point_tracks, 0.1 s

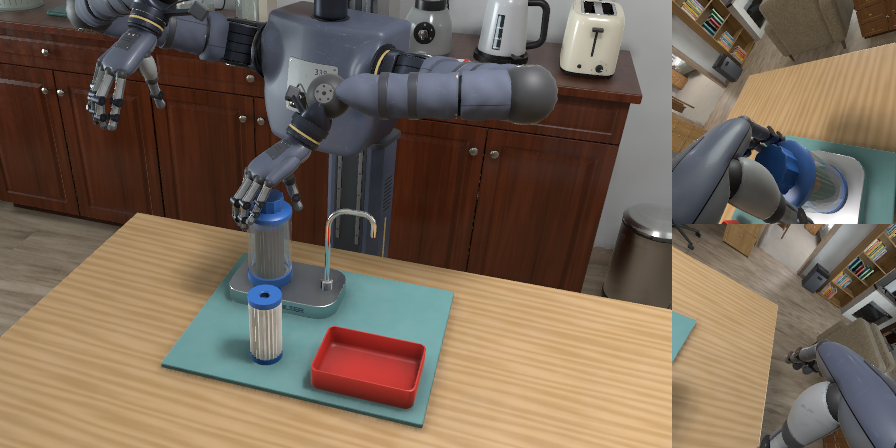R -347 -193 1182, -3 86 51, -54 42 -73, 96, tips 15 -12 123, 21 106 124, 4 106 125, -13 107 122, -28 104 102. L -115 -23 1176, -2 86 51, 88 -22 42, 93, tips 15 8 124, 21 -100 126, 4 -101 126, -13 -102 122, -27 -99 105. Camera 760, 3 -86 -51
0: (125.6, 42.2, 1.120)
1: (159.0, 101.5, 1.224)
2: (108.4, 121.6, 1.139)
3: (0.015, -0.012, 0.123)
4: (0.021, 0.106, 0.124)
5: (0.004, 0.106, 0.125)
6: (-0.013, 0.107, 0.122)
7: (-0.028, 0.104, 0.102)
10: (266.2, 145.5, 1.115)
11: (297.9, 202.7, 1.200)
12: (237.3, 216.7, 1.153)
13: (0.015, 0.008, 0.124)
14: (0.021, -0.100, 0.126)
15: (0.004, -0.101, 0.126)
16: (-0.013, -0.102, 0.122)
17: (-0.027, -0.099, 0.105)

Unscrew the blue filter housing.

0: (125.5, 42.4, 1.120)
1: (158.9, 101.7, 1.224)
2: (108.2, 121.8, 1.139)
10: (266.8, 146.0, 1.114)
11: (301.2, 208.3, 1.183)
12: (235.4, 211.5, 1.168)
13: (0.015, 0.008, 0.125)
14: (0.021, -0.103, 0.124)
17: (-0.027, -0.101, 0.104)
